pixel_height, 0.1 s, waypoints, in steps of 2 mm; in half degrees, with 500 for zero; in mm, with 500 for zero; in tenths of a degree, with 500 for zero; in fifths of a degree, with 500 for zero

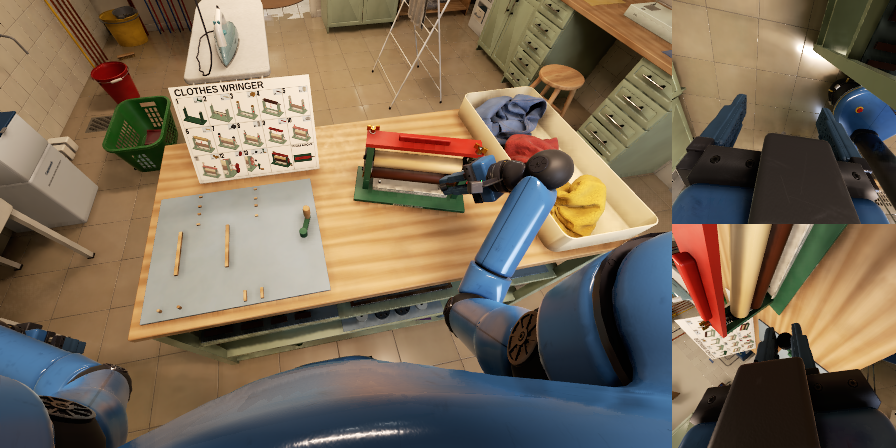R 288 555 466, -49 74 46, 42 66 -62, 21. L -710 775 102, 0 100 0, 99 0 17, 94. Base. Head -10 58. Camera 1572, 0 85 53, 100 0 0

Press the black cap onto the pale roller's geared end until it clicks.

R472178508488521509492 L056350399 B500499500 E495499
